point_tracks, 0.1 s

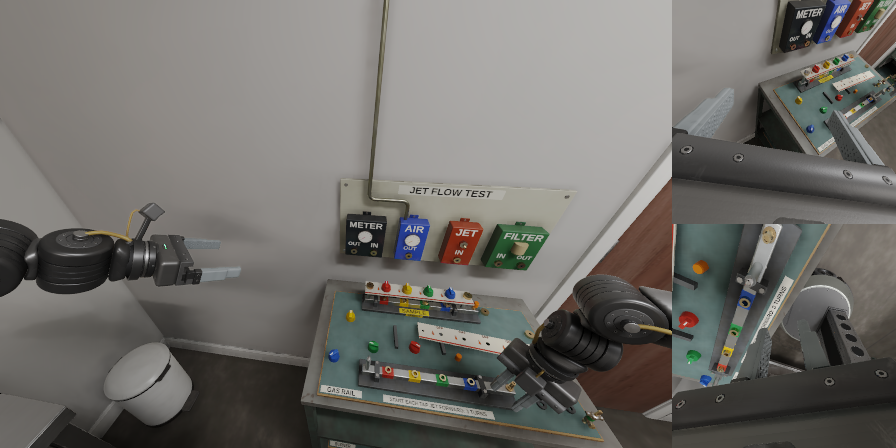R 374 372 488, -20 84 50, 54 52 -66, 32. L -245 72 486, 65 9 75, 67 40 -63, 110. Base. Camera 713, 0 -84 -55
0: (543.1, 364.8, 0.428)
1: (494.4, 382.0, 0.505)
2: (519.4, 406.5, 0.471)
10: (152.0, 257.7, 0.396)
11: (233.6, 272.4, 0.445)
12: (212.5, 242.8, 0.527)
base: (0.000, 0.000, 0.000)

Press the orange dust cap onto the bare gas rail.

0: (535.8, 356.0, 0.433)
1: (491.0, 374.6, 0.512)
2: (515.8, 397.8, 0.477)
10: (152.0, 257.6, 0.396)
11: (233.5, 272.3, 0.445)
12: (212.4, 242.7, 0.527)
base: (0.000, 0.000, -0.001)
